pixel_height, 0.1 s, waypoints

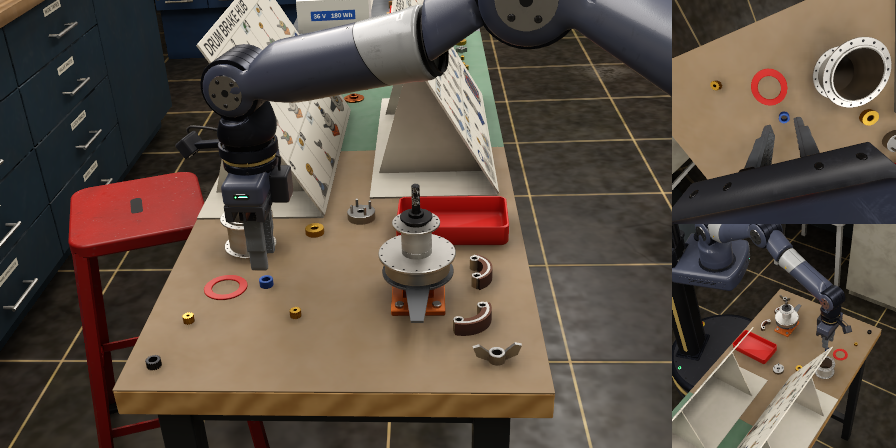R -130 522 889, 0 100 0, 13 0 99, 31. Camera 573, -3 48 88, 100 7 0

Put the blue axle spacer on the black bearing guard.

R262253046500499501500
